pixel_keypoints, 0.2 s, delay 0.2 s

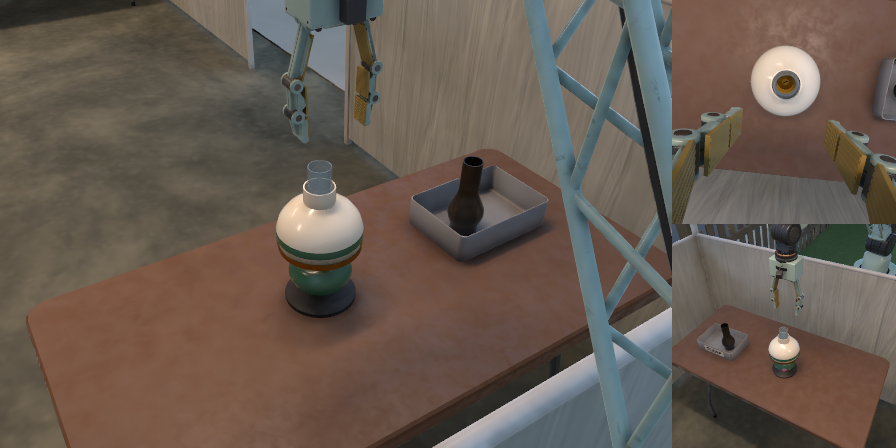R -6 -166 1008, -1 80 61, 86 -30 42, 100. Camera 1611, 1 -80 -60

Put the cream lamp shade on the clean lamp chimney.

R504223472469351472536324474
